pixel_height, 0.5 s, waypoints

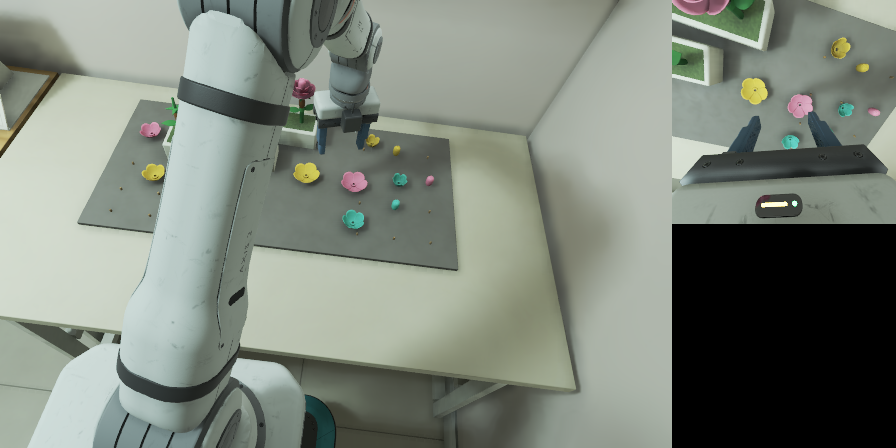R 60 611 579, -1 100 0, 97 1 25, 68. Base. Camera 738, 7 84 54, 100 -8 0

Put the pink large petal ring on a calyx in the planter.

R355167065500490499500 B500500500
